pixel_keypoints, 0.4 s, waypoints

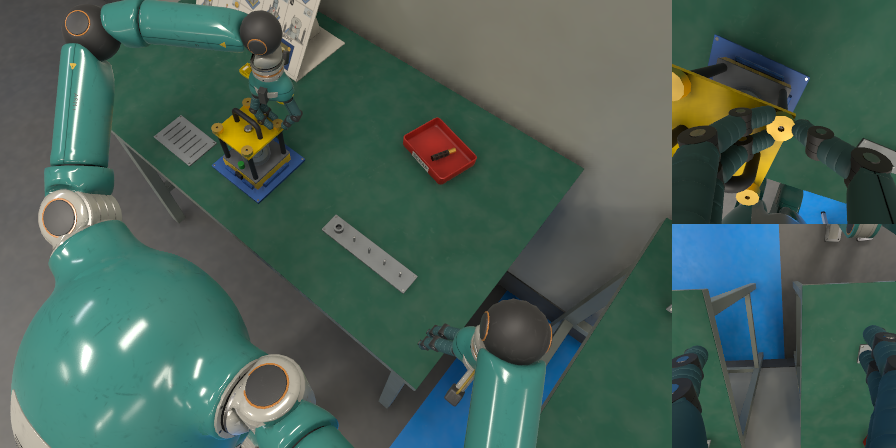R 202 223 740, 2 44 90, -76 -57 30, 126, tips 0 -75 146, 12 74 147, -12 74 147. L -123 -219 1032, 2 46 89, 94 31 -18, 13, tips 0 15 144, 12 -15 146, -12 -15 146. Base. Camera 968, -2 -46 -89

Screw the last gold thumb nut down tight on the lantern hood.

R650691500i500500500 L433286498444351498439342499t500482492i500514495m500515494
